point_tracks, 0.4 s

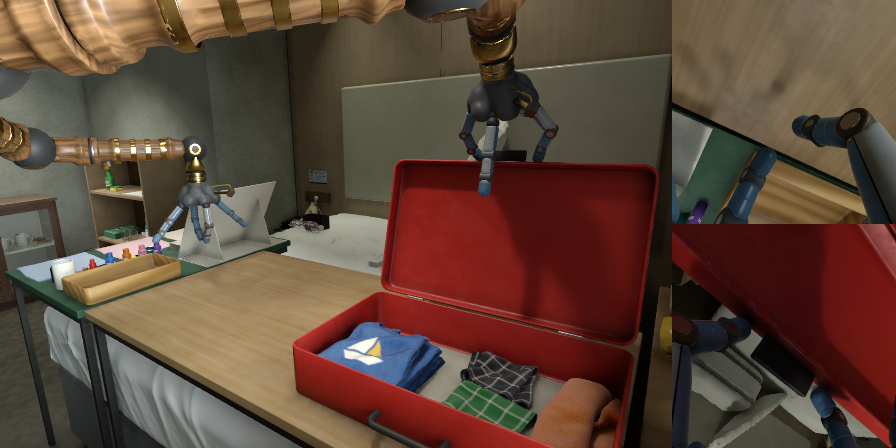R 363 -146 903, 34 75 57, -79 -11 61, 94, tips 0 -57 179, 146 0 157, -1 57 179, -146 0 157. L -433 41 1398, 4 97 23, 60 16 -78, 31, tips 0 25 179, 146 0 158, 0 -25 179, -146 0 158. Base. Camera 502, -4 -97 -23
0: (500.5, 101.9, 0.835)
1: (536.2, 154.1, 0.868)
2: (480.2, 153.5, 0.938)
3: (0.000, -0.057, 0.179)
4: (0.146, 0.000, 0.157)
5: (-0.001, 0.057, 0.179)
6: (-0.146, 0.000, 0.157)
10: (198.3, 199.2, 1.371)
11: (205.2, 236.9, 1.378)
12: (199.6, 234.1, 1.418)
13: (0.000, 0.025, 0.179)
14: (0.146, 0.000, 0.158)
15: (0.000, -0.025, 0.179)
16: (-0.146, 0.000, 0.158)
base: (0.000, 0.000, 0.000)

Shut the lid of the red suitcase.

0: (500.4, 102.3, 0.835)
1: (531.7, 154.4, 0.874)
2: (483.9, 153.9, 0.933)
3: (0.000, -0.047, 0.179)
5: (0.000, 0.047, 0.179)
10: (198.3, 199.2, 1.371)
11: (205.2, 236.9, 1.378)
12: (199.6, 234.2, 1.417)
15: (0.000, -0.026, 0.179)
16: (-0.145, 0.000, 0.158)
